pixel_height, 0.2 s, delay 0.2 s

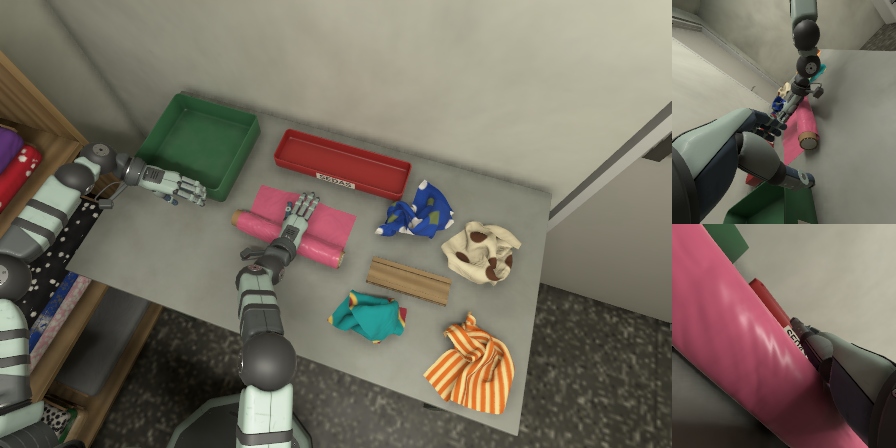R -104 958 429, 19 88 43, 34 -47 82, 24, tips 46 88 63, 23 120 82, 3 129 86, -14 122 82. L -363 840 440, 34 94 -5, -93 34 15, 70, tips 12 2 104, 18 -81 106, 3 -81 105, -11 -81 102. Base. Camera 957, -1 91 41, 100 1 0

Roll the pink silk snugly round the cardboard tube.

R295229014501500500501t501500500i500500500m500500500r500500500 L186201116500500500499t500500500i500500500m500500500r500500500 B500500500
